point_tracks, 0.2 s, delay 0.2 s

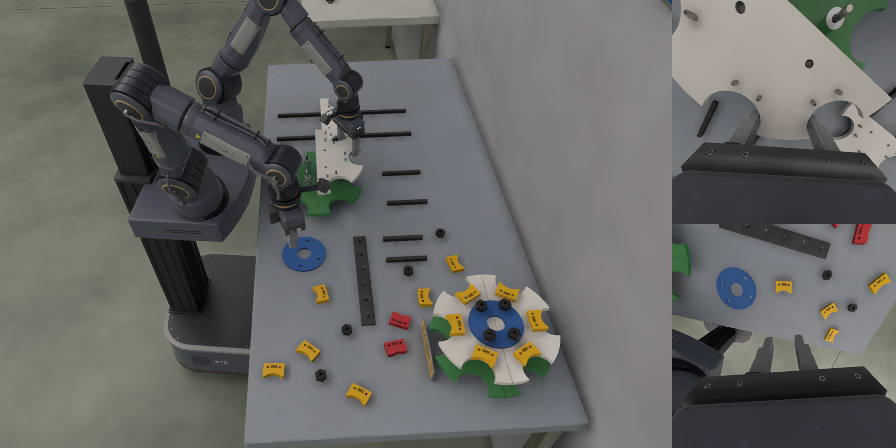R -107 31 1250, 1 67 74, 37 69 -63, 30. L 39 -247 1676, 2 67 74, -54 -62 57, 66. Base. Camera 2036, -1 -67 -74
0: (285.4, 200.4, 1.161)
1: (286.3, 228.7, 1.266)
2: (292.9, 243.6, 1.234)
10: (347.3, 113.8, 1.587)
11: (339.7, 137.9, 1.701)
12: (354.9, 152.4, 1.652)
base: (0.000, 0.000, 0.000)

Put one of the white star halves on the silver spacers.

0: (285.4, 200.3, 1.161)
1: (286.2, 228.7, 1.266)
2: (292.9, 243.6, 1.234)
10: (347.2, 114.7, 1.593)
11: (340.7, 139.8, 1.702)
12: (353.7, 152.1, 1.660)
